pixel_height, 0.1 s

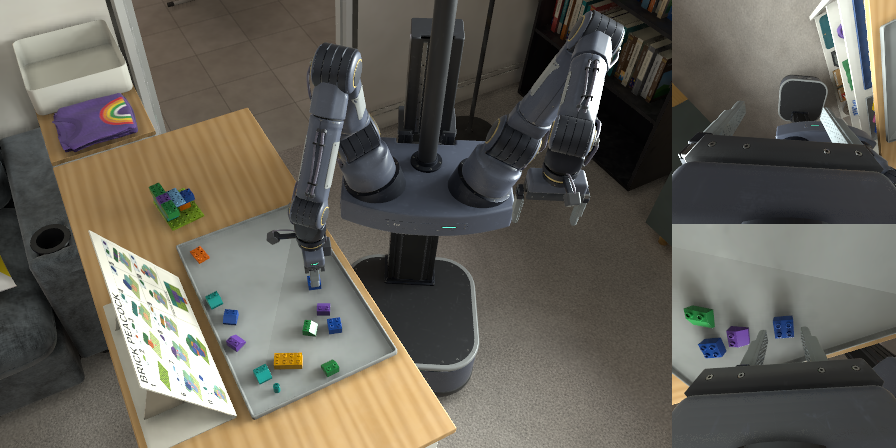R -71 1294 988, 1 100 0, -15 0 99, 48. L 426 1038 936, 0 100 0, -100 0 7, 110. Base. Camera 1348, -1 75 66, 100 1 0

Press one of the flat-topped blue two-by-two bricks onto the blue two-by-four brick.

R313276038 L544216309 B500500500
